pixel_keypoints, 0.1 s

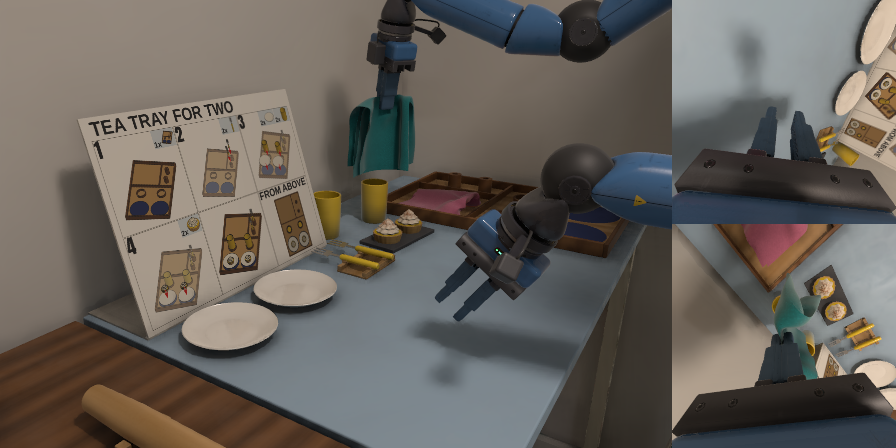R 96 -240 1148, -10 86 50, 44 49 -75, 3. L 155 100 758, -47 67 58, -67 -70 25, 22. Base. Camera 411, 0 -94 -33

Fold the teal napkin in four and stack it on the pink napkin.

R566222542550307541558315540 L677523500 B500500500
